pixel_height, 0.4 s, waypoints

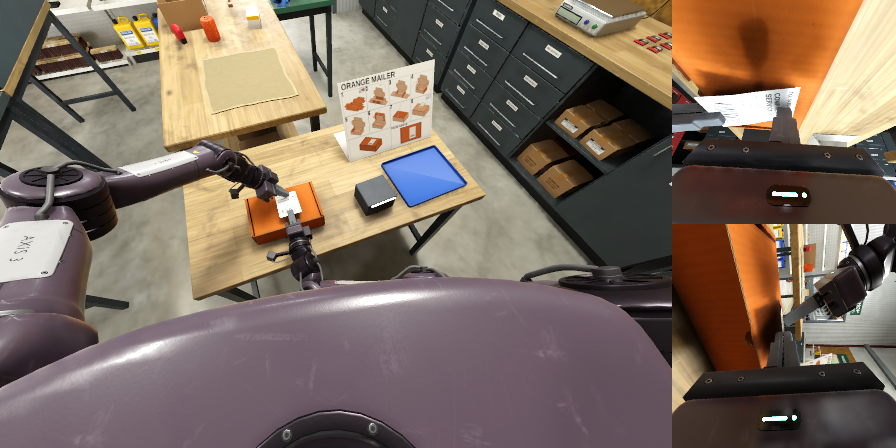R -151 662 371, -31 17 93, -6 -98 17, 0. L -181 666 459, 50 85 17, -32 0 95, 0. Base. Head -9 63. Camera 764, 0 89 45, 100 0 0

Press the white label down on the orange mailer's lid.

R291216091500499500501 L285195084500500500501 B500500500
